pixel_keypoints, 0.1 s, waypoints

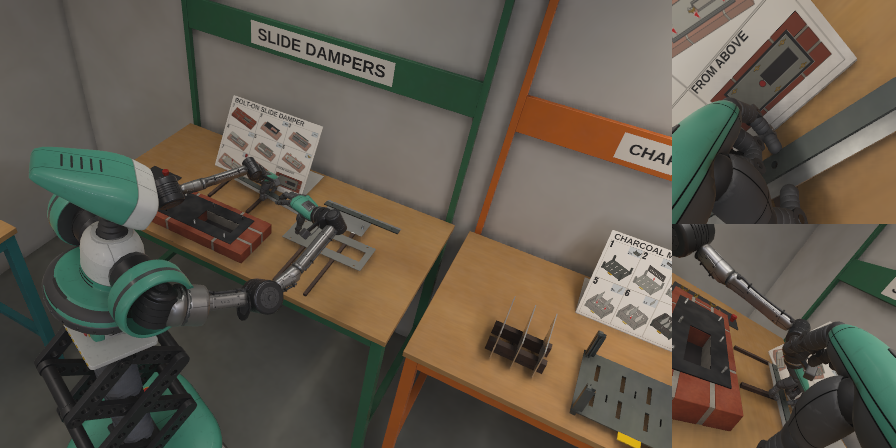R -157 -25 1844, -47 32 82, -53 -85 3, 96, tips 15 -12 123, 21 106 124, 4 106 125, -13 107 122, -28 104 102. L -266 -111 2214, -14 72 68, -51 53 -68, 19, tips 16 -23 107, 17 -69 107, 6 -45 63, -10 -42 56, -22 -42 51. Base. Camera 1397, 8 -75 -66

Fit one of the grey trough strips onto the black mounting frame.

R467468500461509500443465500t500500500i500500500r500500500l500500500 L436422500432460502436455497t500494498i501508497m500500500r500500500l500500500 B500501500
